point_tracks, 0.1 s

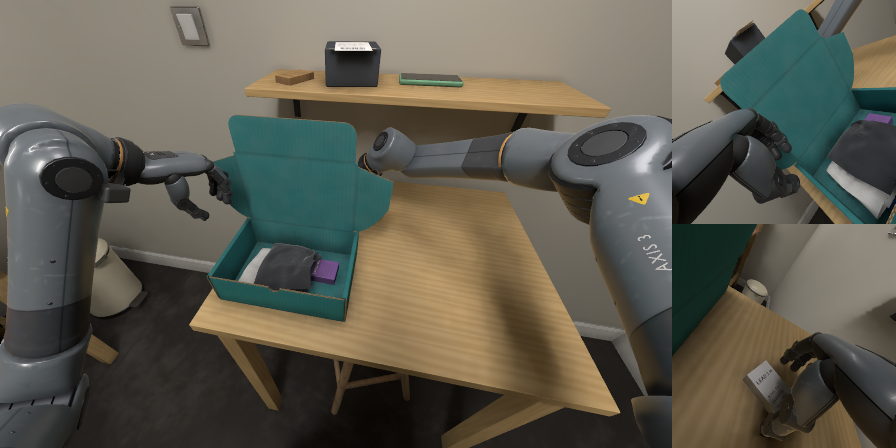R 15 -52 704, -4 72 69, -87 -37 34, 79, tips 17 -1 124, 28 95 125, 6 95 124, -17 93 121. L -230 -37 472, 12 61 78, -55 70 -46, 31, tips 17 -23 123, 26 -71 125, 6 -71 125, -15 -71 121. Base. Head 0 42. Camera 1255, 0 -74 -67
0: (343.1, 166.9, 0.620)
1: (356.3, 210.8, 0.687)
2: (325.3, 198.5, 0.720)
3: (0.017, -0.001, 0.124)
4: (0.028, 0.095, 0.125)
5: (0.006, 0.095, 0.124)
6: (-0.017, 0.093, 0.121)
10: (171.9, 149.6, 0.378)
11: (201.0, 212.7, 0.460)
12: (222.3, 194.6, 0.484)
13: (0.017, -0.023, 0.123)
14: (0.026, -0.071, 0.125)
15: (0.006, -0.071, 0.125)
16: (-0.015, -0.071, 0.121)
base: (0.000, 0.000, 0.000)
head: (0.000, 0.734)

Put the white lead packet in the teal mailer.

0: (341.7, 169.9, 0.626)
1: (354.2, 213.1, 0.692)
2: (325.1, 200.8, 0.726)
3: (0.017, 0.002, 0.124)
4: (0.028, 0.092, 0.125)
5: (0.006, 0.093, 0.124)
10: (171.9, 149.5, 0.378)
11: (201.0, 212.7, 0.460)
12: (222.4, 194.6, 0.484)
13: (0.017, -0.023, 0.124)
head: (-0.002, 0.733)
